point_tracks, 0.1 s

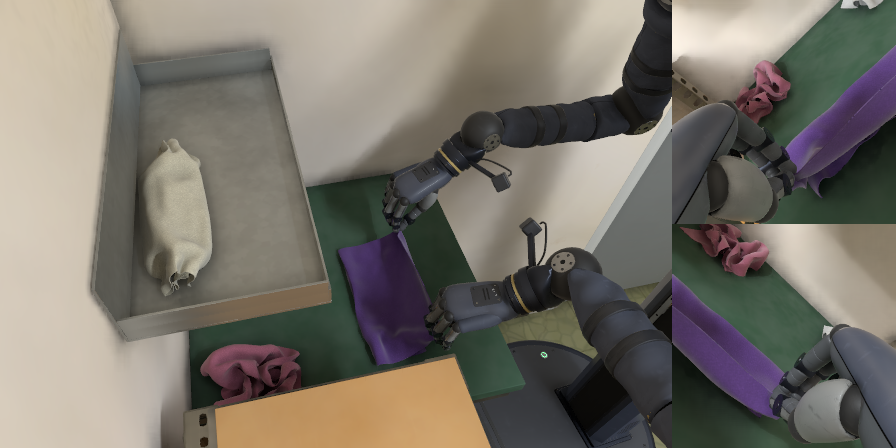R 125 2 961, -21 70 68, -89 14 -43, 0, tips 18 50 121, 16 58 126, 4 52 124, -13 49 122, -27 51 109. L 175 165 825, -23 63 74, 97 14 19, 0, tips 13 -49 120, 17 -59 126, 4 -54 125, -12 -50 122, -28 -52 110. Camera 818, -1 -64 -76
0: (422.1, 175.8, 0.879)
1: (405.5, 223.3, 0.965)
2: (396.7, 224.8, 0.956)
3: (0.018, 0.050, 0.121)
4: (0.016, 0.058, 0.126)
5: (0.004, 0.052, 0.124)
6: (-0.013, 0.049, 0.122)
7: (-0.027, 0.051, 0.109)
10: (474.7, 284.5, 0.735)
11: (448.0, 324.7, 0.826)
12: (436.6, 323.5, 0.823)
13: (0.013, -0.049, 0.120)
14: (0.017, -0.059, 0.126)
15: (0.004, -0.054, 0.125)
16: (-0.012, -0.050, 0.122)
17: (-0.028, -0.052, 0.110)

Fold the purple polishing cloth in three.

0: (427.4, 179.2, 0.891)
1: (410.0, 226.0, 0.976)
2: (401.4, 227.4, 0.968)
3: (0.019, 0.072, 0.108)
4: (0.020, 0.037, 0.117)
5: (0.005, 0.046, 0.120)
7: (-0.027, 0.052, 0.109)
10: (480.8, 287.4, 0.747)
11: (453.1, 326.8, 0.838)
12: (441.9, 325.5, 0.834)
13: (0.019, -0.071, 0.108)
14: (0.020, -0.038, 0.116)
15: (0.005, -0.046, 0.120)
17: (-0.027, -0.052, 0.110)
